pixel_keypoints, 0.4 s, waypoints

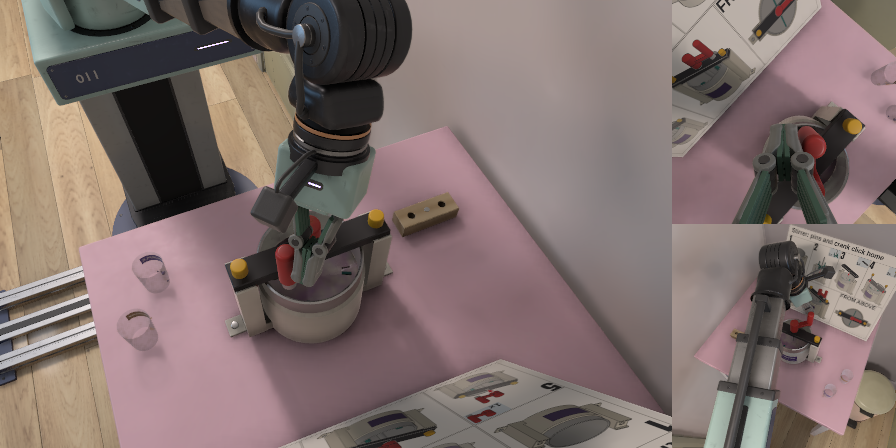R -28 42 515, -16 80 57, -92 -33 21, 0. Camera 1479, 3 -55 -84

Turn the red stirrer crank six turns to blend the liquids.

R424320576424485565404473566
